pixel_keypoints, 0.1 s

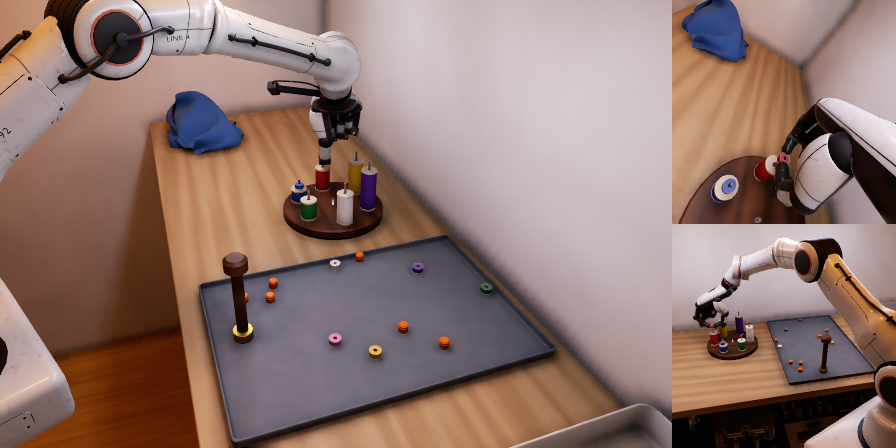R -25 -146 1190, -1 83 55, 1 -55 83, 5, tips 24 47 154, 25 84 156, 9 64 89, -14 60 80, -31 60 72. Base. Camera 603, 1 -85 -53

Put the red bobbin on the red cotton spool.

R488329502488407504488402500t501505498i500495498m500500500r500500500l501500500 B500500500
